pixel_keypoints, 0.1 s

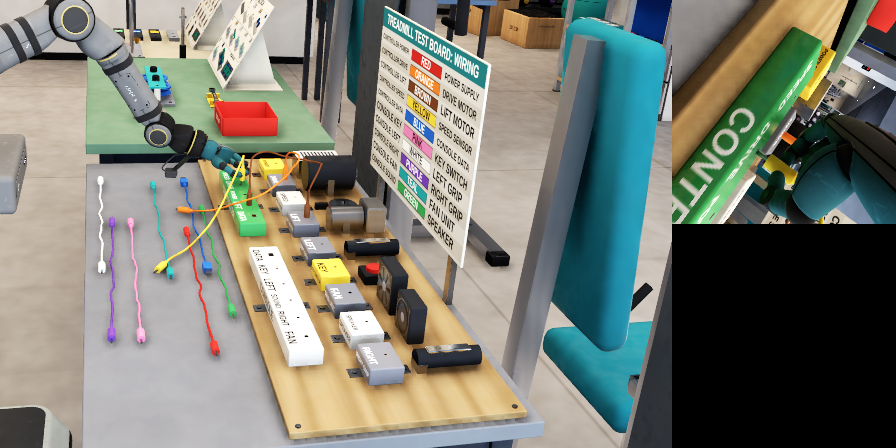R -204 -111 1996, 77 58 -27, 46 -20 87, 2, tips 17 28 90, 15 48 91, 6 38 53. Base. Camera 1542, 7 -92 -38

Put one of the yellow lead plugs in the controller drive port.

R372386501408431502411429499t501508496i502491496m500500500 B500500500
